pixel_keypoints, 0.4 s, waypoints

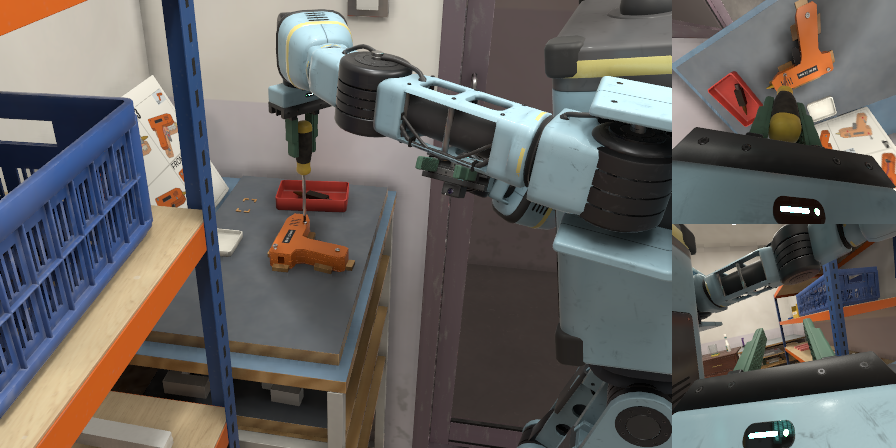R 163 -88 1072, -47 2 -88, -86 -26 45, 52. L -62 -140 1258, -1 87 49, -76 31 -57, 29. Base. Camera 1571, 0 -87 -49

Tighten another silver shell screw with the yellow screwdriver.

R626420500624422500582407500 L462287497463385501465380492 B500500500
